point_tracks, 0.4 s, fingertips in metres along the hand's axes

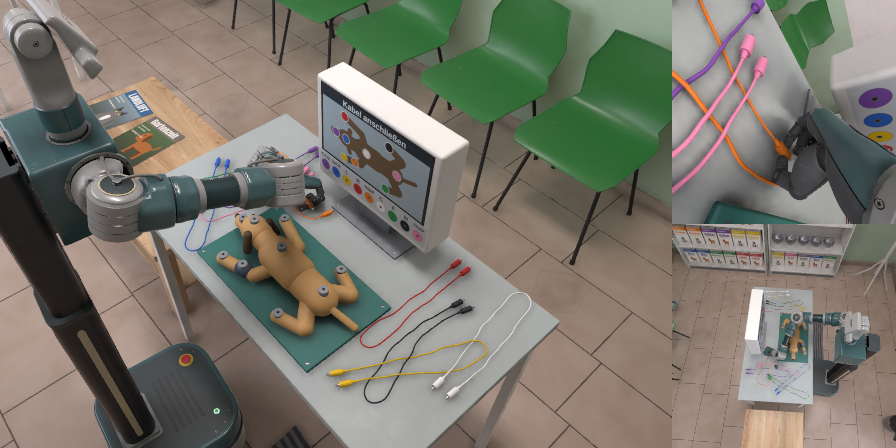R -69 -44 1679, 22 86 46, 82 -42 39, 3, tips 17 33 107, 18 59 108, 6 43 74, -10 40 66, -22 39 59. Base. Camera 1209, 0 -67 -74
0: (300.6, 170.1, 1.624)
1: (307.7, 209.2, 1.674)
2: (314.4, 206.0, 1.683)
3 thumb: (0.017, 0.033, 0.107)
4 index: (0.018, 0.059, 0.108)
5 middle: (0.006, 0.043, 0.074)
6 ring: (-0.010, 0.040, 0.066)
7 little: (-0.022, 0.039, 0.059)
base: (0.000, 0.000, 0.000)

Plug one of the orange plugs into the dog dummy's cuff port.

0: (300.5, 171.0, 1.625)
1: (307.9, 209.9, 1.676)
2: (313.7, 207.0, 1.684)
3 thumb: (0.019, 0.047, 0.099)
4 index: (0.021, 0.046, 0.100)
5 middle: (0.006, 0.043, 0.070)
6 ring: (-0.010, 0.040, 0.062)
7 little: (-0.021, 0.039, 0.056)
